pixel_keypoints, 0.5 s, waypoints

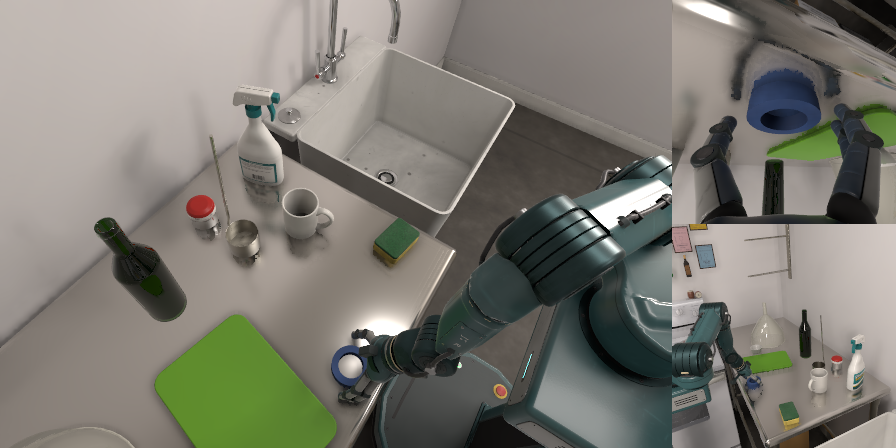R 31 264 732, -51 40 76, -17 82 -54, 99, tips 0 -57 122, 10 56 123, -10 56 123. Camera 1662, 6 -54 -84

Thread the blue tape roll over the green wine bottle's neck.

R554696505519670498511750512t500512500i500488500m500488500
